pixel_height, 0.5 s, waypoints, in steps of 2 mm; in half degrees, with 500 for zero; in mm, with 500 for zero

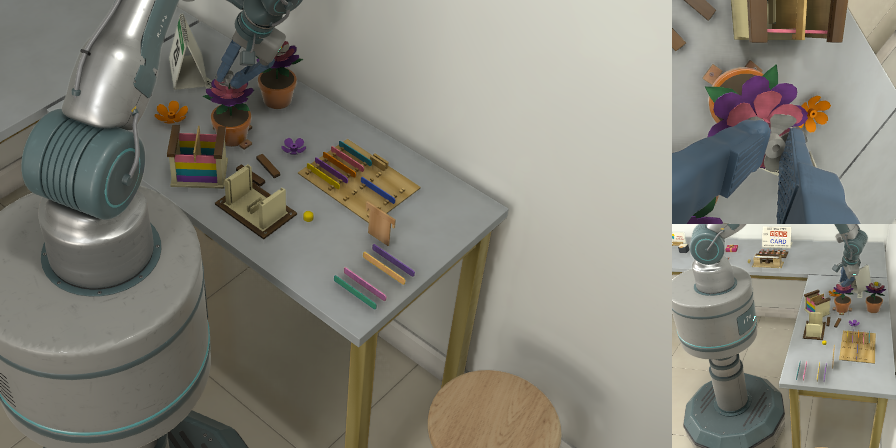R -174 1258 1585, -41 90 15, -86 -43 28, 13. Camera 2058, 2 72 69, 100 -3 0

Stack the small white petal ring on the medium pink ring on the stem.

R226079394500500500497
